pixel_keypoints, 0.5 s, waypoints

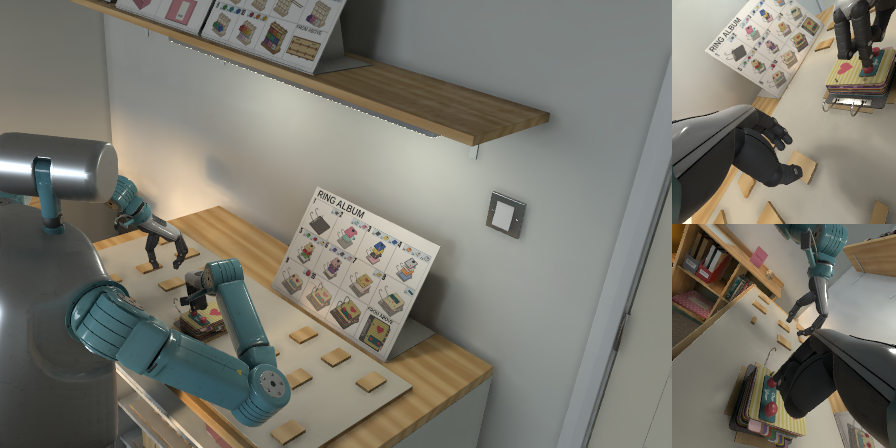R -334 198 1641, -18 77 61, -47 -61 64, 0, tips 21 44 80, 17 49 125, 6 43 74. L -437 101 1780, -8 89 44, -95 6 -29, 34, tips 14 -22 125, 23 -71 126, 7 -72 125. Base. Camera 1005, 8 -89 -44

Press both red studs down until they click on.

R362556496360618496358609496t501500500i500498500m500500501 L329495501319558500343556501t500500500i500500500m500500500 B500500500
